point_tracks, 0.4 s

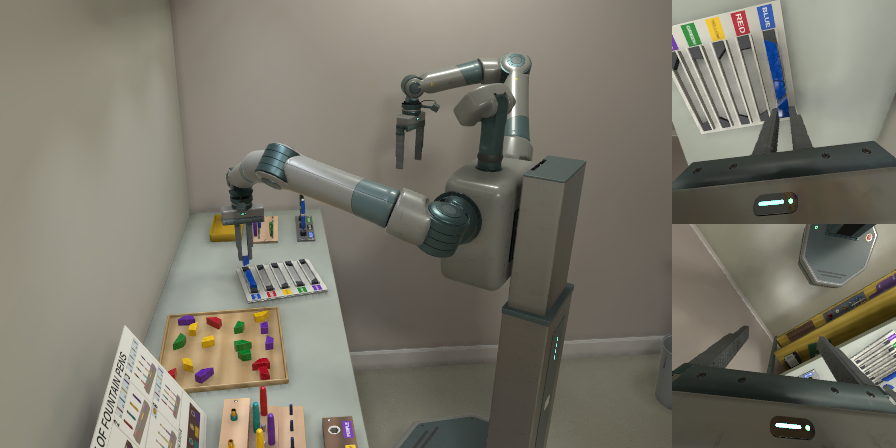R 257 -222 2093, 0 93 37, -56 31 -77, 128. L -290 101 1904, 0 93 37, -96 10 -25, 19. Base. Camera 886, 0 -93 -38
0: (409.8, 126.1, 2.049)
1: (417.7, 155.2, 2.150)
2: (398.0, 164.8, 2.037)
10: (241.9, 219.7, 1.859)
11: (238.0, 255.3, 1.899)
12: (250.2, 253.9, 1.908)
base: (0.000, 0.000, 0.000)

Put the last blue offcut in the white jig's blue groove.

0: (409.9, 126.2, 2.048)
1: (417.7, 155.2, 2.150)
2: (398.0, 164.8, 2.036)
10: (242.5, 221.3, 1.865)
11: (241.3, 256.4, 1.907)
12: (247.5, 255.6, 1.912)
